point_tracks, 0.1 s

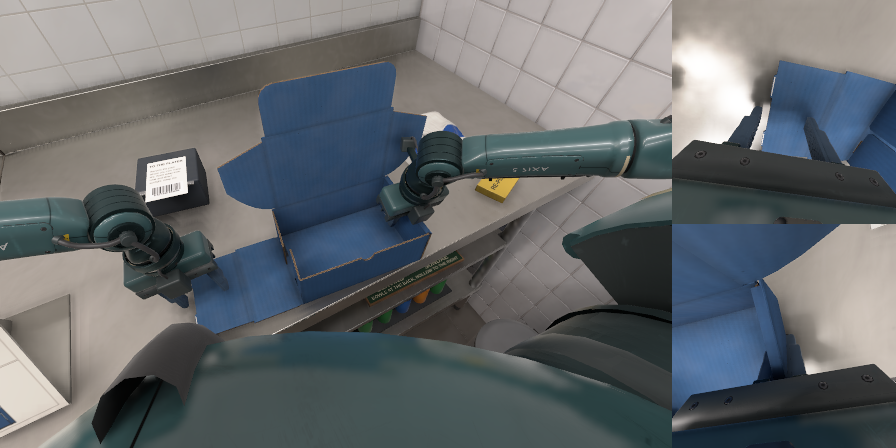R 121 -10 634, -12 39 91, 92 -29 25, 9. L -225 114 530, 12 58 81, 91 -39 14, 60. Base. Head -24 51. Camera 506, 0 -63 -78
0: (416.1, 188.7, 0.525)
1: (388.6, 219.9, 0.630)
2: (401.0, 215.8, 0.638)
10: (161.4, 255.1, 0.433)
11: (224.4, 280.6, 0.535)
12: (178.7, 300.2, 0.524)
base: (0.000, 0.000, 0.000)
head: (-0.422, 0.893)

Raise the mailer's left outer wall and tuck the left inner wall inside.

0: (416.6, 192.2, 0.529)
1: (390.4, 221.0, 0.637)
2: (399.0, 218.3, 0.642)
10: (169.0, 254.4, 0.440)
11: (230.1, 279.6, 0.542)
12: (185.2, 299.1, 0.531)
